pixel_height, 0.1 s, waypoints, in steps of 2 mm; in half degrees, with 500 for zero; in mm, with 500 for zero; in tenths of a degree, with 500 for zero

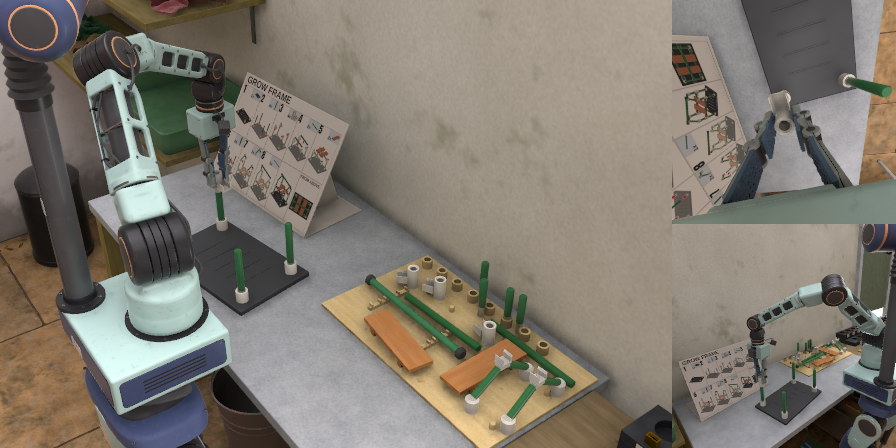R -297 997 1698, 0 100 0, -72 0 -69, 25. Base. Camera 2012, -1 56 83, 100 1 0

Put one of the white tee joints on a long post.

R217182499499501500475 B500500500
